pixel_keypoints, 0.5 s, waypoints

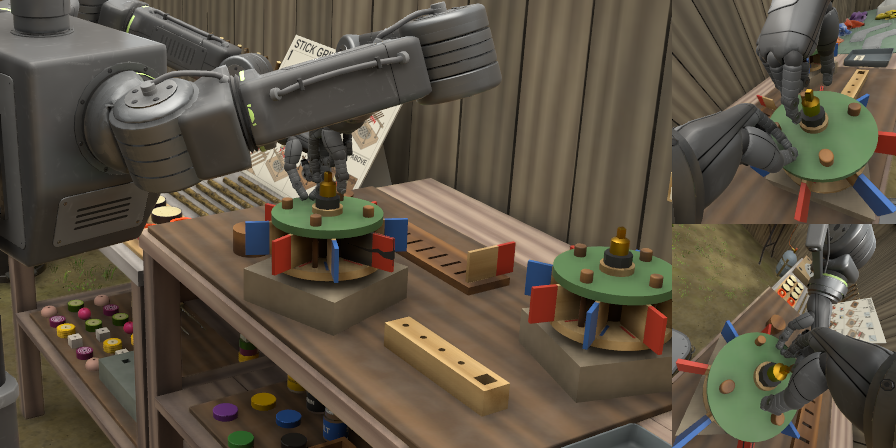R -10 -61 1579, 3 97 26, -47 -21 86, 41, tips 13 2 104, 13 76 105, 5 36 62, -8 34 55, -18 33 50. L -40 -44 1647, -1 100 -7, -100 -1 -2, 0, tips 17 -33 103, 14 -45 103, 6 -37 60, -8 -34 54, -18 -33 48. Base. Camera 705, 3 -93 -36

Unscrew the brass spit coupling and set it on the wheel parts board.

R494321475502457474488444475t500500500i500501500m500500500r500500500l500500500 L473343502462463502480463502t496507502i498492503m500500500r500500500l500500500 B500500500
